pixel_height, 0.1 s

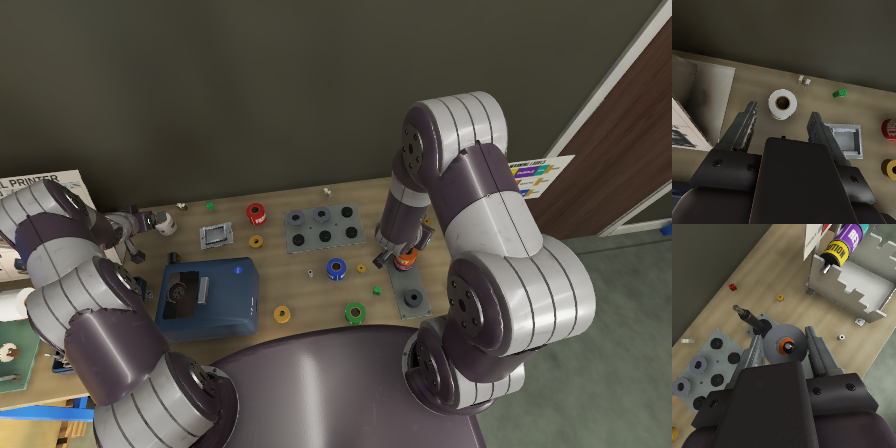R 199 682 419, 39 75 53, 81 -1 -58, 57. L -539 781 510, -11 75 65, 99 0 16, 71. Base. Camera 902, 0 85 53, 100 0 0

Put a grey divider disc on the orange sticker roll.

R414230205503500497496 L147217122 B500500500
